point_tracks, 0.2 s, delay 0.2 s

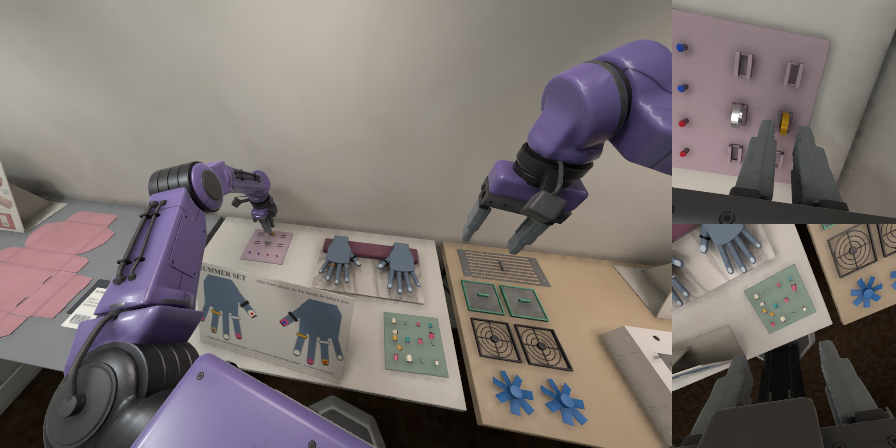R 258 22 372, 0 69 72, 92 29 -27, 60. L -263 13 882, 0 69 73, 16 -72 68, 18. Base. Camera 705, 0 -69 -73
0: (537.9, 175.1, 0.286)
1: (464.6, 229.0, 0.383)
2: (517.9, 243.7, 0.362)
10: (260.9, 203.5, 0.795)
11: (270.0, 222.9, 0.895)
12: (266.5, 230.0, 0.869)
base: (0.000, 0.000, 0.000)

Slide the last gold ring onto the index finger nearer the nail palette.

10: (262.3, 207.0, 0.808)
11: (271.1, 225.7, 0.908)
12: (267.7, 232.8, 0.882)
